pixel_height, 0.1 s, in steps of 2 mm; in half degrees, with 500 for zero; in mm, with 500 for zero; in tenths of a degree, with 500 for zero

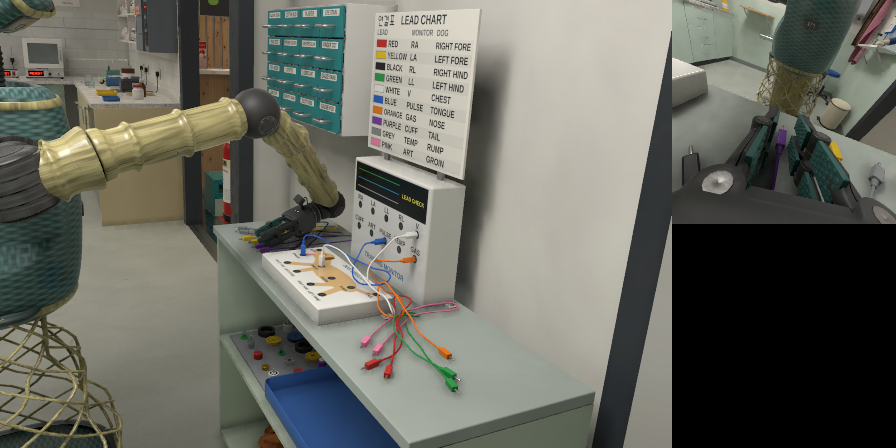R -176 538 1633, -78 32 -53, -56 0 83, 23. Base. Camera 1328, 1 29 96, 100 -4 0

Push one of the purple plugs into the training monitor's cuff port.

R264237395500500500490 B500500500
